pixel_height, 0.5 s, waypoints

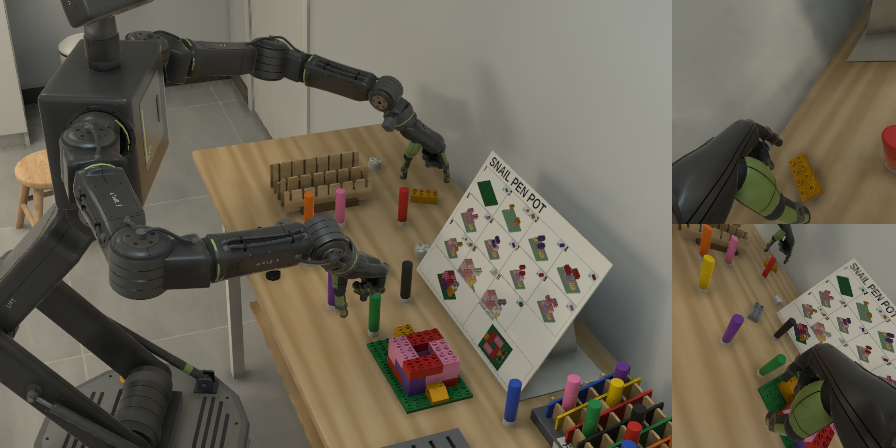R 48 1016 1317, 1 100 -1, 61 0 79, 27, tips 15 18 125, 15 76 125, 7 43 74, -10 40 66, -21 39 59. L 227 1078 1886, 0 100 -1, -99 0 14, 59, tips 15 3 125, 15 -98 125, 7 -44 74, -10 -41 66, -21 -39 60. Base. Camera 1143, 1 54 84, 100 -2 0

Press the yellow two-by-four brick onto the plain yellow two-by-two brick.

R353302127t500500500i500500500m500500500r500501499l500500500 L424184041500501500494t500496500i500505500m500500500l499500500 B500500500
